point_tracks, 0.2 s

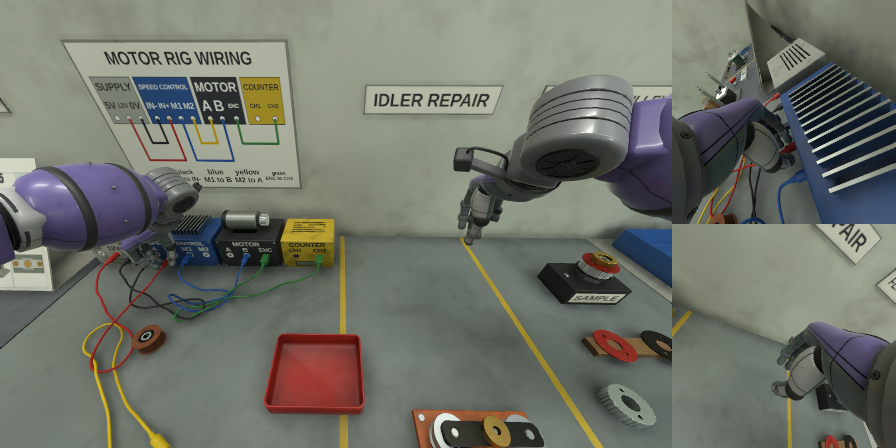R 239 12 408, 0 81 59, 33 -56 76, 26, tips 15 26 124, 23 67 125, 6 67 125, -10 40 66. L -412 91 545, 0 80 59, 100 -3 4, 16, tips 15 -31 124, 24 -63 125, 6 -63 125, -10 -40 66. Base. Camera 444, 0 -80 -59
0: (495.6, 165.5, 0.337)
1: (469.4, 237.3, 0.390)
2: (466.6, 222.2, 0.426)
3: (0.015, 0.026, 0.124)
4: (0.023, 0.067, 0.125)
5: (0.006, 0.067, 0.125)
6: (-0.010, 0.040, 0.066)
10: (137.4, 220.5, 0.474)
11: (171.0, 260.8, 0.546)
12: (155.3, 261.4, 0.544)
13: (0.015, -0.031, 0.124)
14: (0.024, -0.063, 0.125)
15: (0.006, -0.063, 0.125)
16: (-0.010, -0.040, 0.066)
base: (0.000, 0.000, 0.000)

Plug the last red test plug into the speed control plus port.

0: (495.6, 165.5, 0.337)
1: (469.4, 237.2, 0.391)
2: (466.6, 222.3, 0.426)
5: (0.006, 0.068, 0.125)
10: (137.3, 220.6, 0.474)
11: (169.1, 261.0, 0.546)
12: (157.0, 261.4, 0.545)
13: (0.015, -0.036, 0.124)
14: (0.024, -0.058, 0.125)
15: (0.006, -0.058, 0.125)
